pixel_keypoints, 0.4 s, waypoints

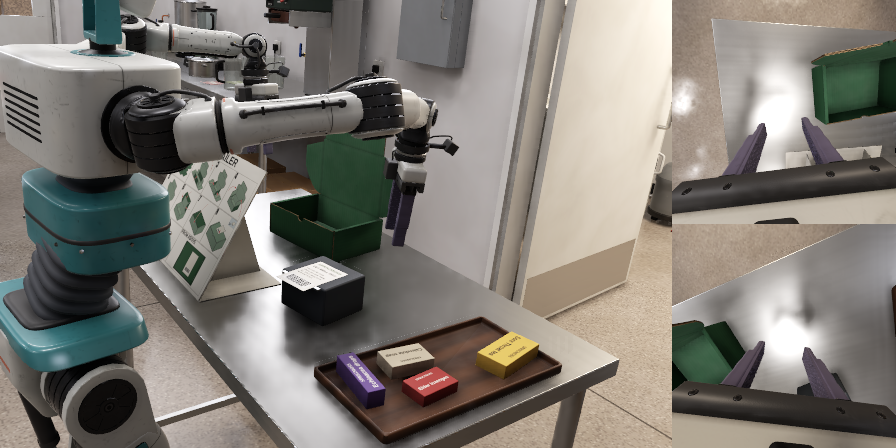R 125 17 1326, -14 90 42, 10 44 -89, 67. L -200 -198 1640, 3 97 25, 68 16 -72, 62. Base. Camera 573, 7 -94 -34

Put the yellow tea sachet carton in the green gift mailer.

R592451445584517450572544451 L419317500432388500413384500 B500500500
